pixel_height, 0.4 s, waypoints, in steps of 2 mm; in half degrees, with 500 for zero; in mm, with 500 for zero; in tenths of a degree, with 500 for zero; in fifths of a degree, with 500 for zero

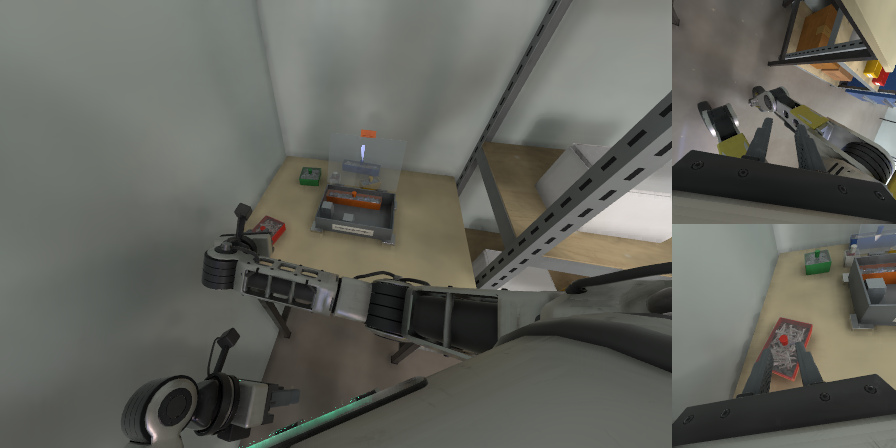R -203 463 352, -6 60 80, 100 0 8, 32. L -95 523 22, 56 82 9, 83 -55 -12, 32. Base. Head -18 50. Camera 1339, 0 77 64, 100 0 0

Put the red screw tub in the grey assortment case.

R262227424499500500500 B500500500
